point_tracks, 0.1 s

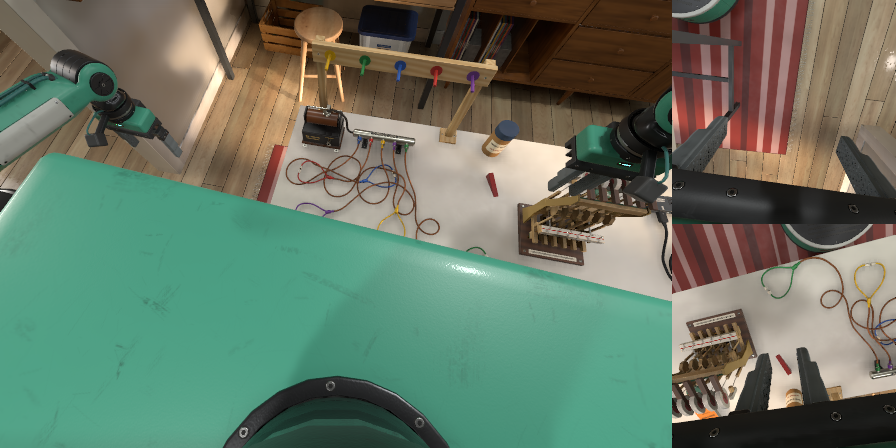R 407 -67 500, 0 35 94, -97 -24 9, 26. L -453 -194 707, 0 35 94, -97 -24 9, 110. Base. Head 15 70. Camera 800, 0 -35 -94
0: (631.7, 143.4, 0.388)
1: (578.5, 187.9, 0.498)
2: (551.6, 182.1, 0.502)
10: (119.6, 110.6, 0.594)
11: (130.4, 139.9, 0.712)
12: (177.7, 150.8, 0.701)
base: (0.000, 0.000, 0.000)
head: (0.255, 1.213)

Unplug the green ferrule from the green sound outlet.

0: (631.5, 143.3, 0.388)
1: (578.3, 187.9, 0.498)
2: (551.4, 182.1, 0.502)
10: (119.6, 110.7, 0.594)
11: (130.4, 139.9, 0.712)
12: (177.7, 150.9, 0.701)
base: (-0.010, 0.055, -0.029)
